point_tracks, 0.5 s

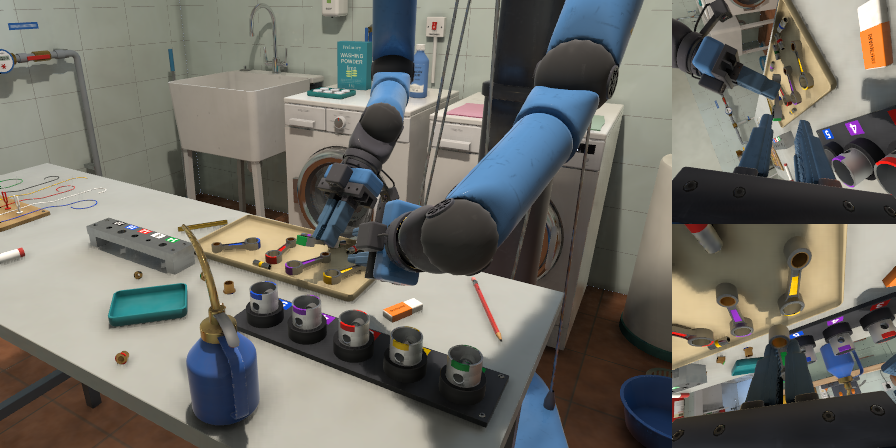R -17 21 877, -43 87 -24, 72 17 -67, 10. L 37 32 735, -38 8 92, -19 97 -16, 26. Base. Camera 441, 0 -92 -40
0: (355.3, 173.7, 0.906)
1: (318.2, 233.8, 0.887)
2: (331.2, 237.2, 0.867)
10: (405.7, 241.5, 0.625)
11: (358.6, 262.3, 0.732)
12: (364.6, 229.6, 0.739)
base: (0.000, 0.000, 0.000)

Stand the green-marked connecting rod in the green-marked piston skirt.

0: (371.5, 183.6, 0.880)
1: (346.7, 243.2, 0.821)
2: (359.5, 245.3, 0.816)
10: (405.6, 241.8, 0.625)
11: (358.6, 262.5, 0.732)
12: (364.6, 229.9, 0.739)
